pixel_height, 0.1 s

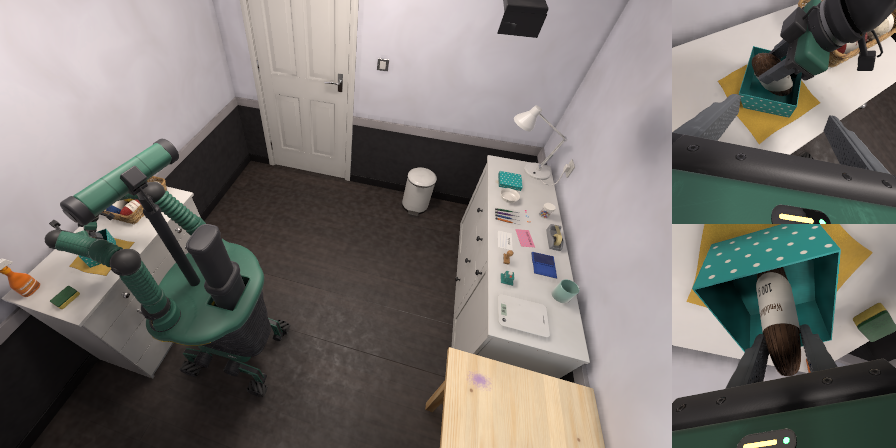R -1219 1273 1005, -44 86 -26, 50 0 -87, 42. L -1114 1156 905, -32 77 56, 87 0 50, 110. Base. Camera 1447, 0 75 66, 100 0 0

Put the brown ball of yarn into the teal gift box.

R088241159500500500491 L084241291 B500500500
